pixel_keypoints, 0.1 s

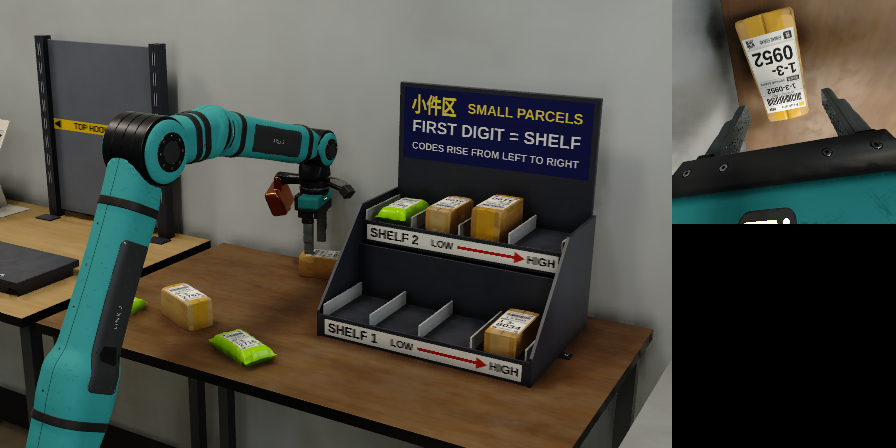R -48 43 2146, 0 96 29, -27 28 -92, 86. Camera 734, 0 -96 -29

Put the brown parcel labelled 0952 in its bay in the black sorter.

R478471504485535504472556504
